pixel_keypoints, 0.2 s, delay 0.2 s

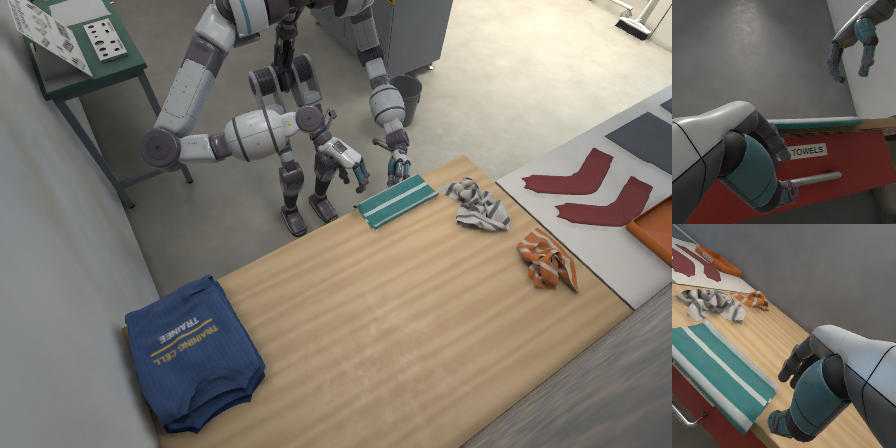R 58 -137 1363, 21 70 69, 72 37 -59, 44, tips 21 26 153, 30 90 155, 6 91 155. L 227 -146 1617, -24 97 -9, -32 1 95, 30, tips 21 -33 153, 30 -84 155, 6 -83 154. Base. Camera 1971, 0 -56 -83

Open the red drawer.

R510393500508431502525442498t500500500i500500500m500500500 L563400500554445500559444500t500500500i500500500m500499501 B500500500
